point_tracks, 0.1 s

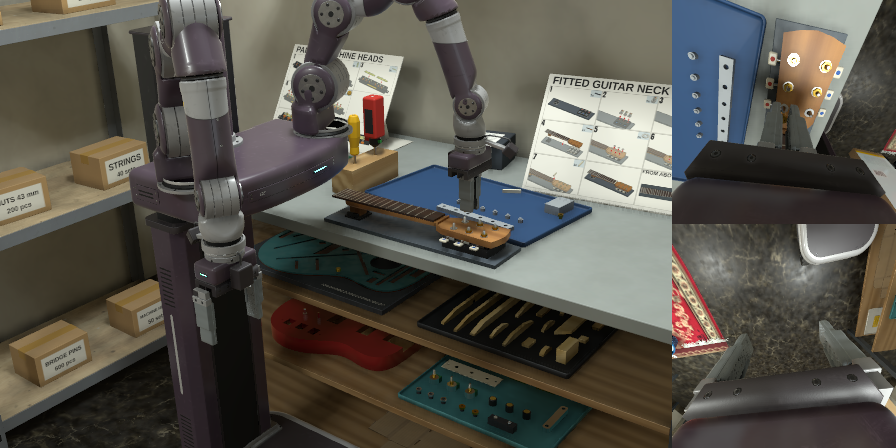R -171 162 1396, 5 92 39, 64 -33 70, 94. L 285 -42 1809, 5 92 39, -65 33 -69, 12. Base. Camera 767, -5 -92 -39
0: (224.1, 255.6, 1.350)
1: (205.5, 336.1, 1.357)
2: (255.5, 307.8, 1.436)
10: (469.2, 149.9, 1.762)
11: (464.6, 205.8, 1.798)
12: (472.6, 201.2, 1.820)
base: (0.000, 0.000, 0.000)

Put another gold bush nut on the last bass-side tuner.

0: (224.2, 255.7, 1.350)
1: (205.6, 336.1, 1.357)
2: (255.5, 307.9, 1.436)
10: (469.1, 150.8, 1.762)
11: (465.0, 206.4, 1.799)
12: (472.0, 202.3, 1.819)
